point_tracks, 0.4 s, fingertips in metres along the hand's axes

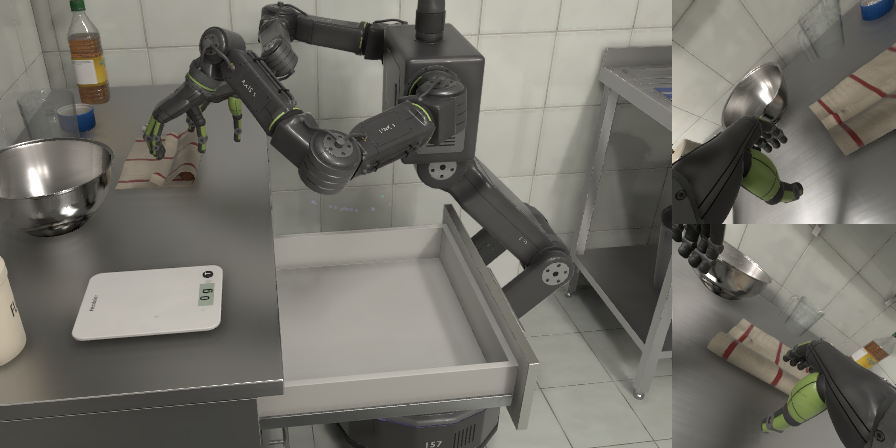R -275 -211 1517, -26 86 43, -96 -21 -18, 89, tips 15 -5 125, 21 99 125, 4 99 125, -12 99 122, -27 96 107. L -303 -149 1306, 3 86 51, 100 -7 7, 62, tips 15 -8 125, 21 -85 125, 4 -85 125, -13 -85 122, -28 -87 109. Base. Camera 1572, -1 -86 -51
0: (224.1, 79.7, 1.465)
1: (237.5, 135.7, 1.526)
2: (189.9, 124.6, 1.507)
3 thumb: (0.015, -0.005, 0.125)
4 index: (0.021, 0.099, 0.125)
5 middle: (0.004, 0.099, 0.125)
6 ring: (-0.012, 0.099, 0.122)
7 little: (-0.027, 0.096, 0.107)
10: (170.4, 87.7, 1.245)
11: (201.2, 145.4, 1.309)
12: (158.7, 148.3, 1.303)
13 thumb: (0.015, -0.008, 0.125)
14 index: (0.021, -0.085, 0.125)
15 middle: (0.004, -0.085, 0.125)
16 ring: (-0.013, -0.085, 0.122)
17 little: (-0.028, -0.087, 0.109)
base: (0.000, 0.000, 0.000)

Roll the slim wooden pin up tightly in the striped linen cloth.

0: (229.8, 82.3, 1.460)
1: (240.5, 138.8, 1.521)
2: (193.3, 125.8, 1.500)
4 index: (0.021, 0.098, 0.125)
7 little: (-0.028, 0.099, 0.105)
10: (172.9, 87.6, 1.238)
11: (202.7, 146.0, 1.302)
12: (160.1, 148.2, 1.296)
14 index: (0.021, -0.085, 0.126)
15 middle: (0.004, -0.086, 0.125)
16 ring: (-0.013, -0.086, 0.122)
17 little: (-0.028, -0.088, 0.109)
